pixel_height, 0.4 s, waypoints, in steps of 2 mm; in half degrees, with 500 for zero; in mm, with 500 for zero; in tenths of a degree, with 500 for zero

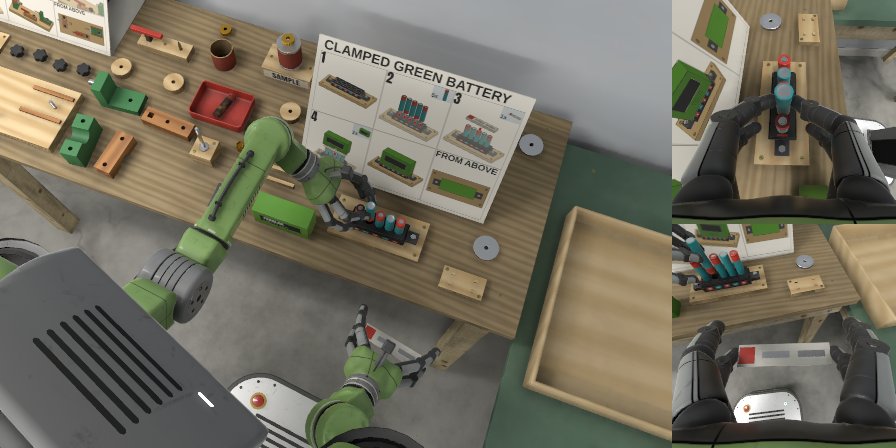R 98 1110 206, 41 64 65, 85 0 -53, 126, tips 18 -74 147, 18 74 147, -18 62 146, -18 -62 146. L 44 1145 473, 67 70 -24, -34 0 -94, 13, tips 18 13 147, 18 -15 147, -18 -36 146, -18 36 146. Base. Camera 2087, -1 93 36, 100 1 0

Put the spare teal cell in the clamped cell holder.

R394338488t500500500i500500500m500482502r500517502 L360211463500500502488t500491496i500516494m500500500r500500500 B500500500
